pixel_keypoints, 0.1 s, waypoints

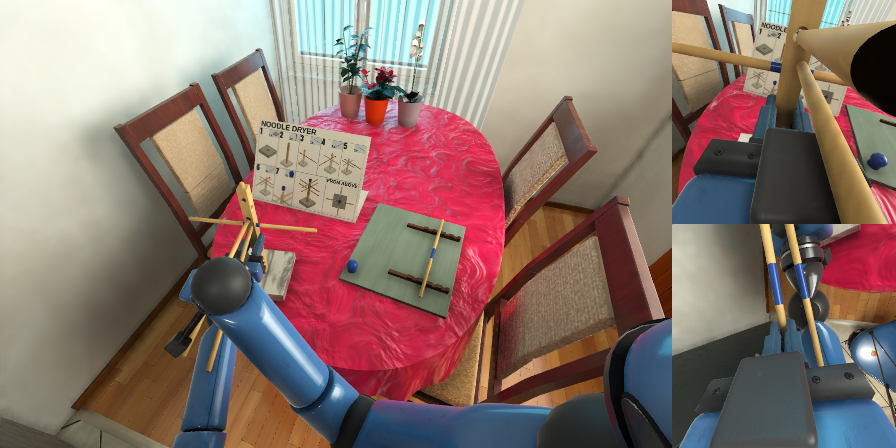R -244 147 599, -42 30 86, 86 43 27, 8. L -217 39 831, 12 -71 69, 99 9 -8, 23. Base. Head -14 45. Camera 782, 0 -71 -70

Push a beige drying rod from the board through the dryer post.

R381596514371603514380607510 L404575501423521502415520500 B500500501
